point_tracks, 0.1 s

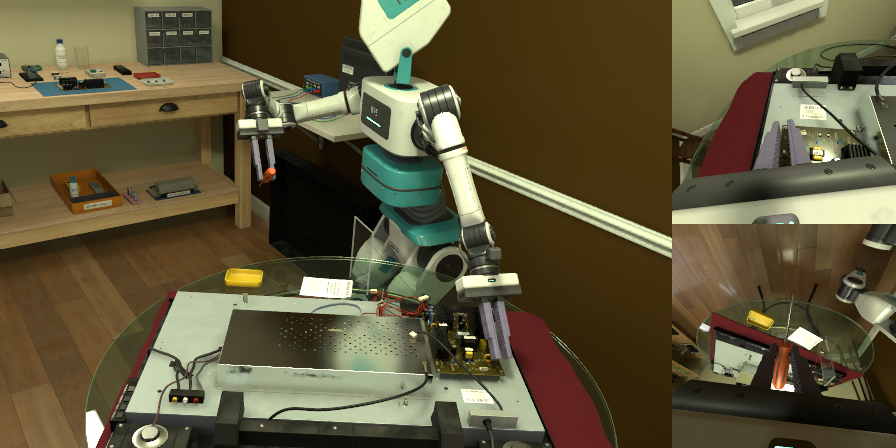R -201 -137 1801, 15 98 -14, 93 -9 35, 26. L 345 271 1308, 11 94 -33, -97 4 -23, 14. Base. Camera 888, 6 -91 -42
0: (259.6, 135.2, 1.817)
1: (257.5, 175.8, 1.793)
2: (272.9, 174.7, 1.809)
10: (488.9, 296.4, 1.347)
11: (492.5, 353.2, 1.304)
12: (507.5, 351.8, 1.312)
base: (0.000, 0.000, 0.000)

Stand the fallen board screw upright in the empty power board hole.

0: (259.6, 135.1, 1.817)
1: (261.9, 175.3, 1.797)
2: (268.7, 174.8, 1.804)
10: (489.2, 301.1, 1.345)
11: (492.8, 358.1, 1.301)
12: (507.8, 356.7, 1.309)
